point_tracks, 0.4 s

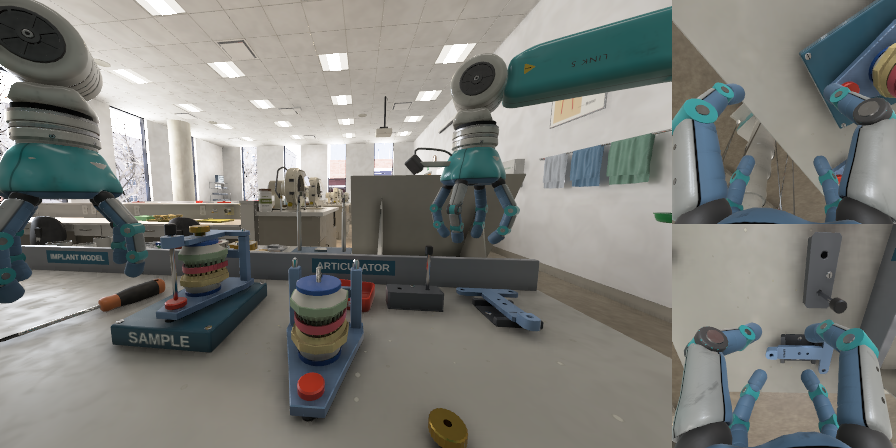R 208 14 353, -1 99 11, 77 -6 64, 57, tips 0 -36 123, 34 0 123, 0 34 123, -34 0 123. L -281 48 243, 1 99 11, -10 -11 99, 96, tips 0 55 123, 54 0 123, 0 -54 123, -55 0 123. Base. Camera 202, 0 -99 -11
0: (472.2, 153.6, 0.341)
1: (456.4, 234.0, 0.329)
2: (475.8, 229.8, 0.378)
3: (0.000, -0.036, 0.123)
4: (0.034, 0.000, 0.123)
5: (0.000, 0.034, 0.123)
6: (-0.034, 0.000, 0.123)
10: (60.1, 153.6, 0.230)
11: (121.1, 254.1, 0.300)
12: (3.3, 288.6, 0.186)
13: (0.000, 0.055, 0.123)
14: (0.054, 0.000, 0.123)
15: (0.000, -0.054, 0.123)
16: (-0.055, 0.000, 0.123)
base: (0.000, 0.000, 0.000)

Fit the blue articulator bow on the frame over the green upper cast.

0: (504.8, 193.0, 0.378)
1: (490.4, 266.5, 0.366)
2: (505.5, 258.5, 0.417)
3: (0.000, -0.038, 0.124)
4: (0.038, 0.000, 0.123)
5: (0.000, 0.038, 0.123)
6: (-0.038, 0.000, 0.123)
10: (60.1, 153.4, 0.230)
11: (121.2, 254.0, 0.300)
12: (3.1, 288.5, 0.186)
14: (0.055, 0.000, 0.123)
15: (0.000, -0.055, 0.123)
16: (-0.056, 0.000, 0.123)
